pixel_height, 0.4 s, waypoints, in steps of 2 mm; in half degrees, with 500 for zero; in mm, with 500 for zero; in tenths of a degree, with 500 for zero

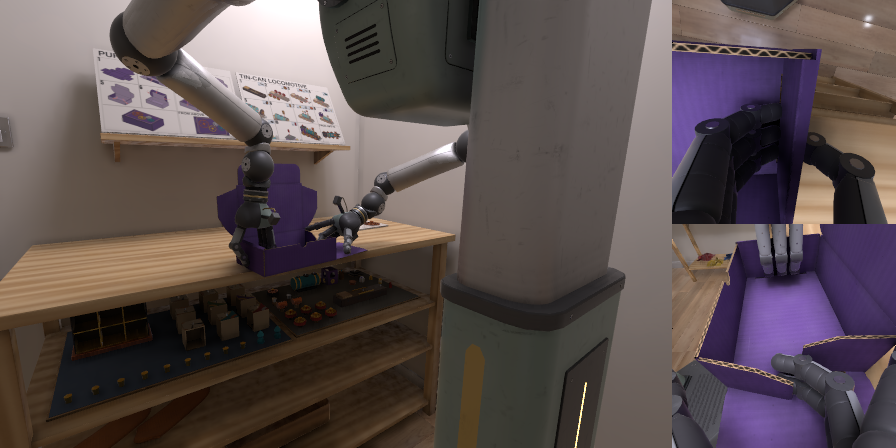R -43 229 913, -70 45 -55, -62 -1 78, 83, tips 0 -105 125, 23 103 129, 0 -4 137, -23 -4 136. L -208 236 782, -9 99 -8, -75 -12 -65, 5, tips 0 13 143, 23 -10 144, 0 -10 144, -23 -10 144. Base. Camera 1059, 0 18 98, 100 -1 0

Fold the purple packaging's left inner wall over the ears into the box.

R320249409500500499505t500495495i500500500m500500500r500506505 L249259412508500491504t500502500i500497500m500497500r500497500 B500500500
